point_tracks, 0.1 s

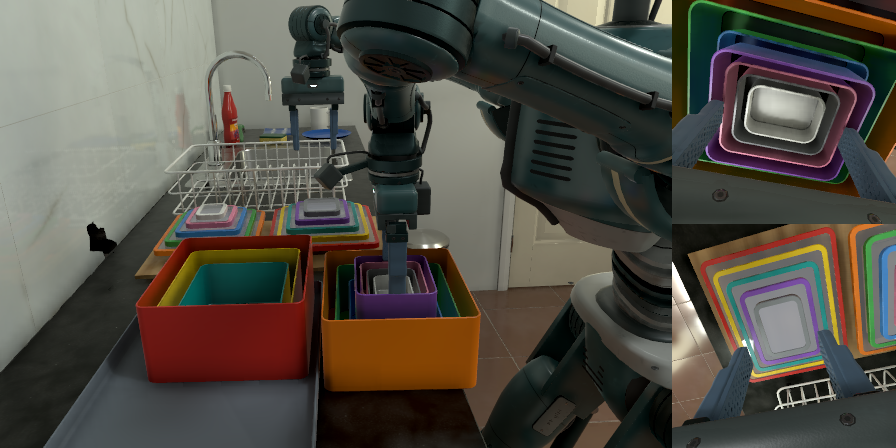R -39 -152 1035, 2 94 34, -100 3 -2, 58. L 76 58 729, 3 94 34, 1 -34 94, 101. Base. Camera 415, -3 -94 -33
0: (311.6, 75.8, 0.994)
1: (334.7, 141.3, 1.035)
2: (293.2, 142.5, 1.034)
10: (392.5, 178.5, 0.689)
11: (388.8, 249.2, 0.786)
12: (396.5, 287.0, 0.672)
base: (0.000, 0.000, 0.000)

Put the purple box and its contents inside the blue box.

0: (311.7, 75.9, 0.994)
1: (334.8, 141.5, 1.035)
2: (293.2, 142.6, 1.034)
10: (392.5, 203.8, 0.700)
11: (388.6, 269.9, 0.798)
12: (396.5, 311.8, 0.682)
